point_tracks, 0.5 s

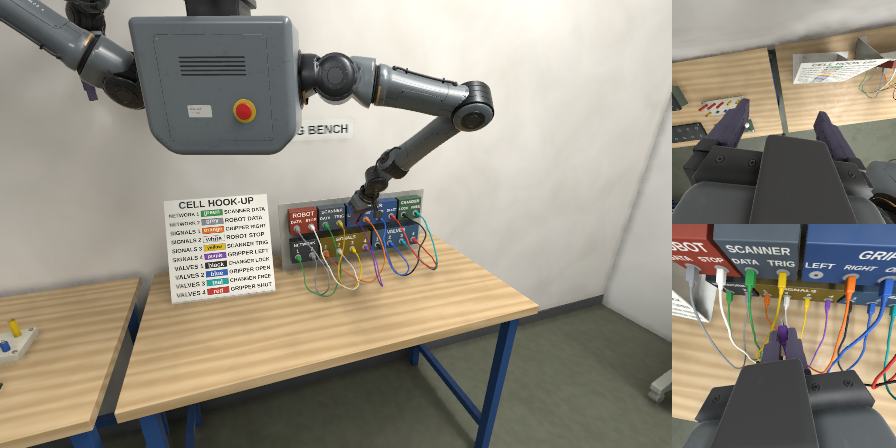R 70 -15 1262, -29 62 72, 82 -22 52, 13. L -681 -386 1036, 2 88 47, 100 -2 -1, 94. Base. Camera 714, 0 -93 -38
0: (365.7, 196.6, 1.175)
1: (350.4, 219.8, 1.254)
2: (357.4, 217.9, 1.271)
10: (95.1, 50.4, 0.980)
11: (127.8, 94.5, 1.035)
12: (90.2, 95.3, 1.036)
base: (0.000, 0.000, 0.000)

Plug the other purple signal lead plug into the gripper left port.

0: (363.3, 201.2, 1.258)
1: (353.6, 221.2, 1.349)
2: (358.3, 220.5, 1.355)
10: (95.1, 50.4, 0.980)
11: (127.7, 94.5, 1.035)
12: (90.1, 95.3, 1.036)
